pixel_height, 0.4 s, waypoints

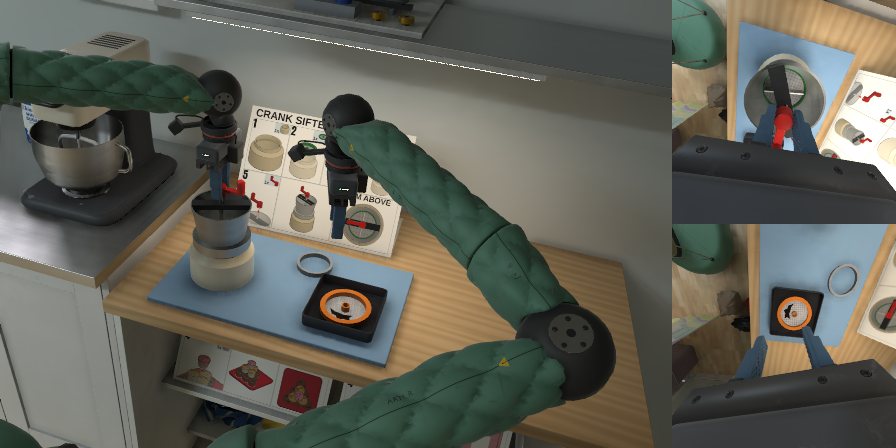R 58 619 943, 0 100 0, -5 0 100, 50. L -179 643 1071, 1 100 1, 28 -1 96, 23. Camera 872, 5 55 83, 100 -9 0

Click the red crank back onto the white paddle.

R336222252500500500500 L220189227499500501477
